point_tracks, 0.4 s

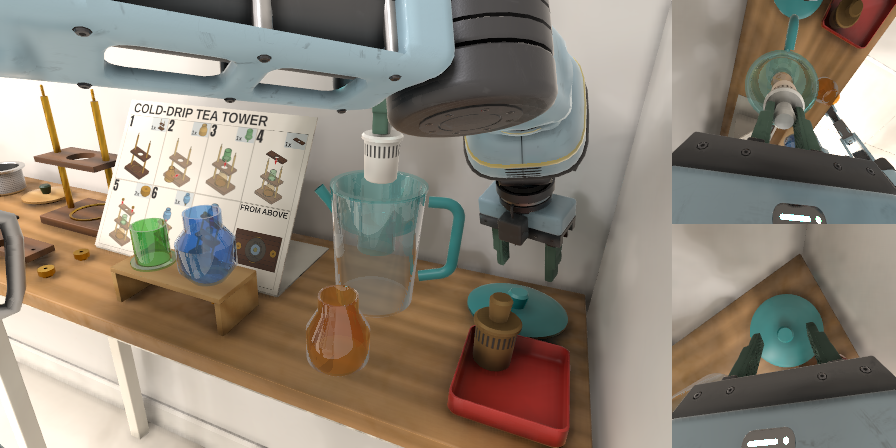R 278 57 670, 26 75 60, 70 28 -66, 61. L 64 -140 632, 0 92 40, -25 38 -89, 26. Base. Camera 412, 0 -91 -41
0: (524.1, 197.4, 0.598)
1: (499.5, 253.2, 0.697)
2: (553.5, 271.7, 0.644)
10: (385.8, 26.5, 0.584)
11: (378.9, 124.6, 0.611)
12: (384.2, 118.3, 0.653)
base: (0.000, 0.000, 0.000)

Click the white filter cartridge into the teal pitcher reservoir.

0: (524.0, 197.4, 0.598)
1: (499.4, 253.2, 0.697)
2: (553.3, 271.7, 0.644)
10: (382.9, 60.2, 0.604)
11: (377.8, 151.5, 0.643)
12: (380.3, 148.1, 0.660)
